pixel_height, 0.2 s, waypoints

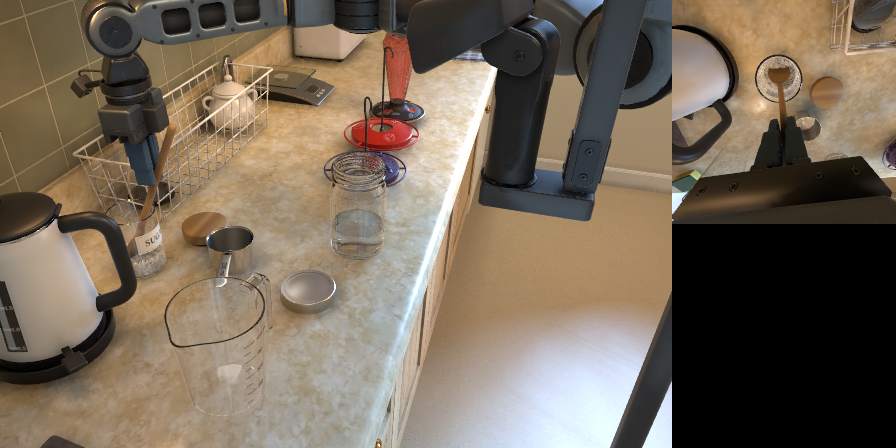R -291 435 799, 4 100 -1, 24 0 97, 11. Camera 621, 0 55 83, 100 1 0

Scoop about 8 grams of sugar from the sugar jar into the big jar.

R165171196507500531489
